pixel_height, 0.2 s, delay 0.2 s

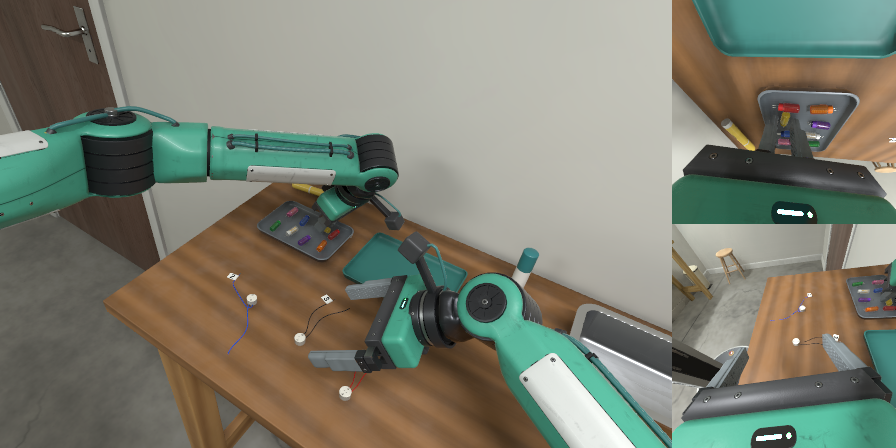R 29 471 366, -77 54 33, 39 1 92, 110. L 10 553 671, -33 88 33, -70 1 -72, 19. Camera 578, 3 64 77, 100 -5 0

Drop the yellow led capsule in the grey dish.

R338322107 L326211054499500500545
